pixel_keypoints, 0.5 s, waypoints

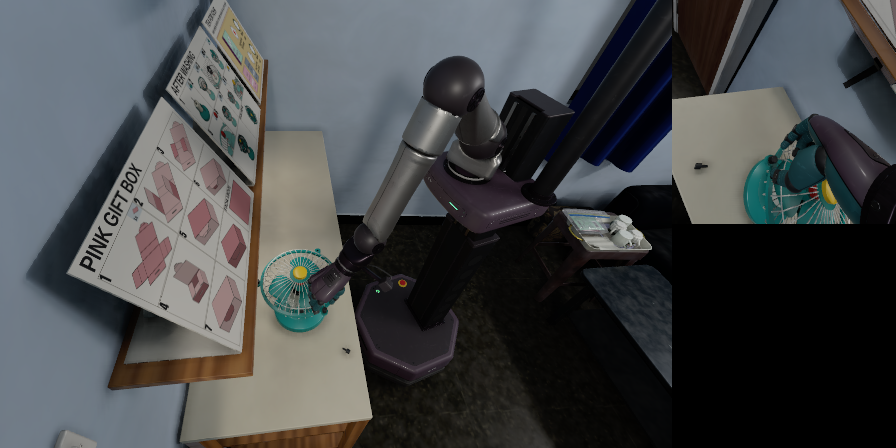R -30 216 842, -14 62 77, -79 40 -46, 19, tips 15 23 125, 15 70 125, 7 43 74, -10 41 66, -22 39 60. Base. Camera 957, 8 -68 -73

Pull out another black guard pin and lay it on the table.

R493594520495618519481632515t500499500i500500500m500500500r500500499l500500500 B500500500
